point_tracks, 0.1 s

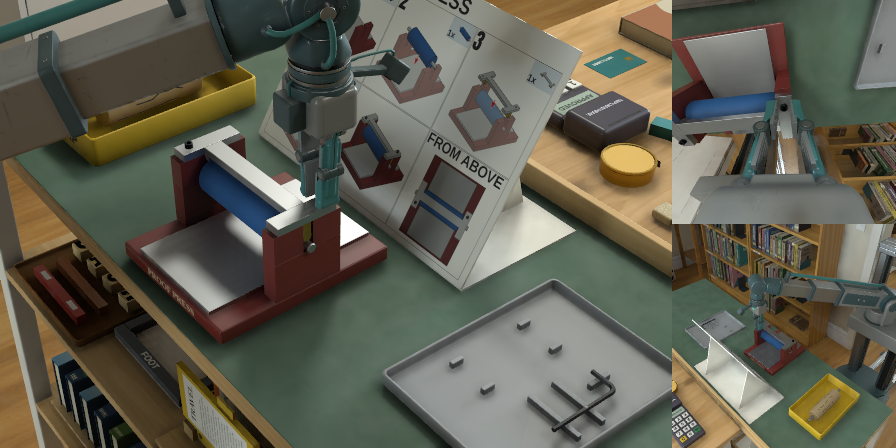R -18 -40 1193, -1 80 61, 57 50 -65, 16. Base. Camera 832, 0 -80 -60
0: (318.4, 89.9, 1.120)
1: (309.6, 178.5, 1.205)
2: (328.0, 194.4, 1.181)
base: (0.000, 0.000, 0.000)

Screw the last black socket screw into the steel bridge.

0: (318.8, 89.8, 1.120)
1: (303.4, 183.1, 1.198)
2: (334.5, 189.7, 1.188)
